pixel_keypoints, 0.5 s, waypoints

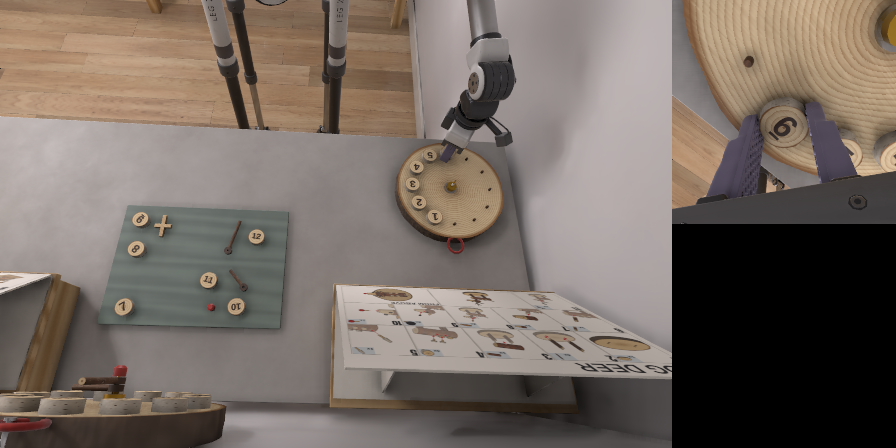R 270 -175 882, -6 38 92, -52 78 -36, 33. Base. Camera 1558, 5 -38 -92

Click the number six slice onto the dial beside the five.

R629349516612386512606404517 B500500500
